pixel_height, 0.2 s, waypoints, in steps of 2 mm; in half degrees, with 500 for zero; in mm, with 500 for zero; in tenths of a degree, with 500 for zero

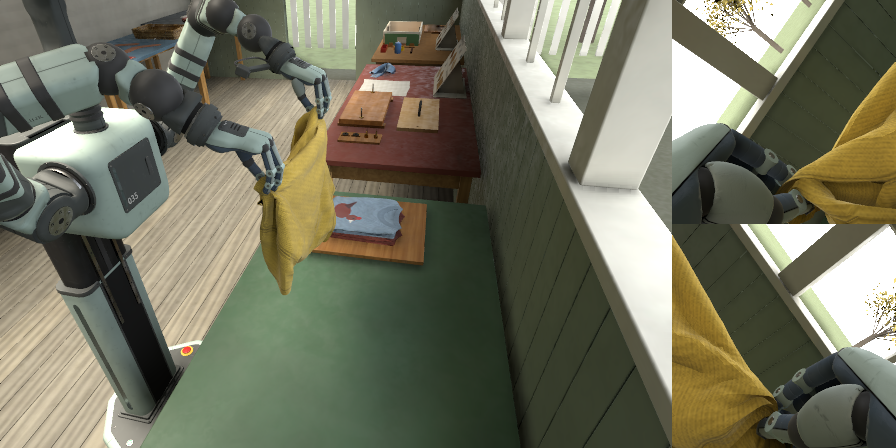R -115 327 586, 26 96 -1, 96 -26 -4, 1, tips 12 34 105, 17 48 106, 3 46 107, -10 38 103. L -44 309 843, 25 96 -9, -89 26 38, 0, tips 14 -32 105, 18 -45 106, 3 -42 106, -10 -39 102. Base. Camera 1610, -1 58 82, 100 2 0

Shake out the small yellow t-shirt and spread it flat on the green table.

R267174648500500500499t507540476i499477488m501483491r500499500 L316106656t503463478i497524487m502513493r500500500
